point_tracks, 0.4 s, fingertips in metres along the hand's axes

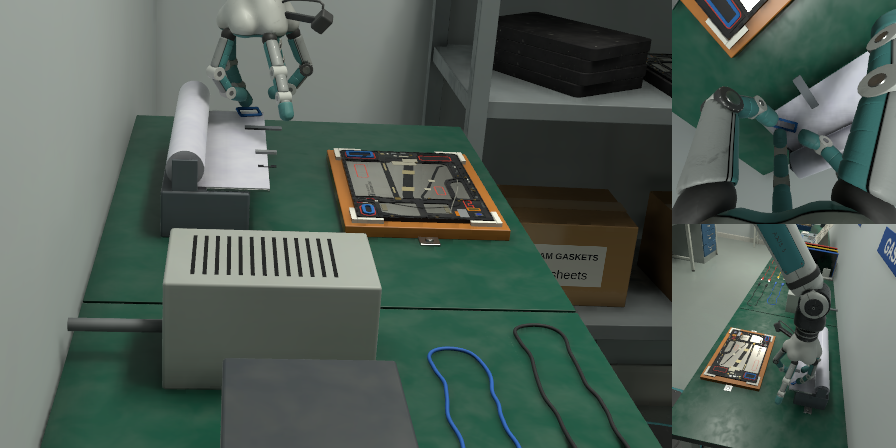R -107 -166 1482, -6 93 37, -99 -3 -10, 29, tips 0 -24 131, 112 -36 130, 16 19 131, -15 11 149, -111 -36 130. Base. Camera 488, 6 -93 -37
0: (257.4, 6.8, 1.437)
1: (272.7, 98.0, 1.484)
2: (235.8, 96.7, 1.479)
3 thumb: (0.000, -0.024, 0.131)
4 index: (0.112, -0.036, 0.130)
5 middle: (0.016, 0.019, 0.131)
6 ring: (-0.015, 0.011, 0.149)
7 little: (-0.111, -0.036, 0.130)
base: (0.000, 0.000, 0.000)

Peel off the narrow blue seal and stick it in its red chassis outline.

0: (255.3, 14.3, 1.445)
1: (268.3, 104.8, 1.492)
2: (236.0, 103.6, 1.488)
4 index: (0.111, -0.036, 0.130)
6 ring: (0.005, 0.008, 0.142)
7 little: (-0.110, -0.037, 0.130)
